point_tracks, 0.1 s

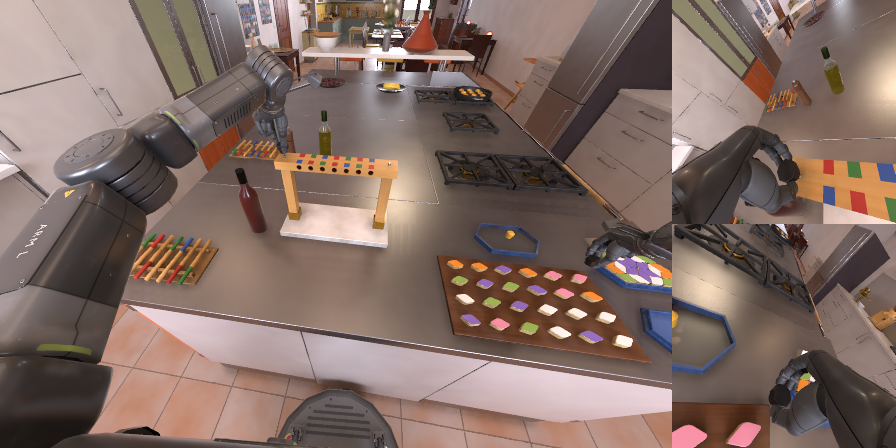R 758 103 655, 1 70 71, 55 -59 59, 27, tips 15 26 124, 24 67 126, 7 68 125, -10 43 56, -22 42 51. L -156 -228 646, 3 69 72, 44 64 -63, 27, tips 15 -25 124, 25 -68 125, 6 -67 125, -10 -43 56, -22 -41 51. Base. Head 4 45. Camera 605, 0 -70 -71
0: (632.9, 230.1, 0.570)
1: (595.4, 263.7, 0.641)
2: (593.4, 252.7, 0.669)
3: (0.015, 0.026, 0.124)
4: (0.024, 0.067, 0.126)
5: (0.007, 0.068, 0.125)
6: (-0.010, 0.043, 0.056)
7: (-0.022, 0.042, 0.051)
10: (271.0, 98.5, 0.559)
11: (283.1, 147.4, 0.631)
12: (278.4, 140.5, 0.660)
13: (0.015, -0.025, 0.124)
14: (0.025, -0.068, 0.125)
15: (0.006, -0.067, 0.125)
16: (-0.010, -0.043, 0.056)
17: (-0.022, -0.041, 0.051)
base: (0.000, 0.000, 0.000)
head: (0.063, 0.786)

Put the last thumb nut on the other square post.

0: (632.8, 230.3, 0.570)
1: (595.0, 262.0, 0.646)
2: (593.6, 254.5, 0.665)
3: (0.016, 0.038, 0.121)
4: (0.023, 0.061, 0.123)
5: (0.006, 0.062, 0.123)
7: (-0.021, 0.041, 0.052)
10: (271.6, 98.4, 0.558)
11: (282.8, 146.2, 0.636)
12: (279.6, 141.5, 0.655)
13: (0.016, -0.034, 0.122)
14: (0.024, -0.063, 0.124)
15: (0.006, -0.064, 0.124)
17: (-0.021, -0.041, 0.051)
head: (0.060, 0.786)
